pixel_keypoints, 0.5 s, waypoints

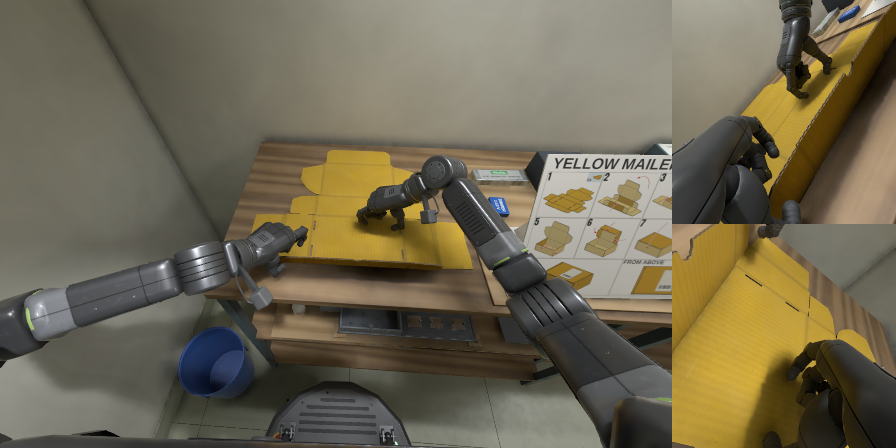R 113 5 727, -1 60 80, -97 -20 14, 39, tips 15 10 114, 16 84 116, 6 44 75, -10 40 66, -21 39 60. L -97 73 628, 19 40 90, -59 77 -22, 30, tips 16 -16 107, 16 -78 107, 6 -44 74, -10 -40 66, -22 -39 60. Base. Head 2 50. Camera 1402, 0 -62 -78

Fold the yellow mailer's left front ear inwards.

R548465522550513518534508516t497504501i501499502m500500500r500500500l500500500 L437518508449562506465532508t499500500i500501500m500500500r500500500l501500500 B500499500 E502499
